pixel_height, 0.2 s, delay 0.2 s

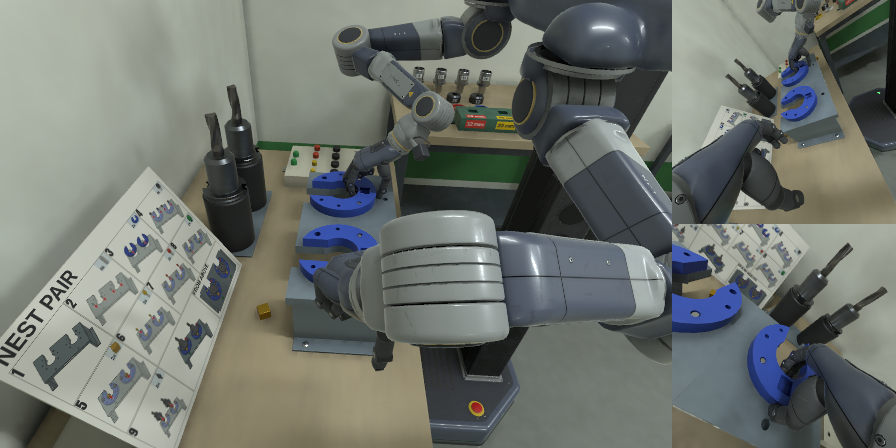R 88 510 732, -3 100 3, -100 -3 6, 43, tips 15 17 124, 24 74 126, 7 74 126, -10 43 56, -22 42 51. L 45 365 257, 0 100 0, 30 0 -95, 73, tips 14 -3 124, 24 -90 125, 6 -91 125, -10 -40 66, -21 -39 60. Base. Camera 656, 2 64 77, 100 -3 0

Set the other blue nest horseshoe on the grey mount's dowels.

R365192144500500500513t500493500i500506500m499506499r500498506l500498505 L364325291t500500500i500499500m500500500r500500500l500500500 B500500500
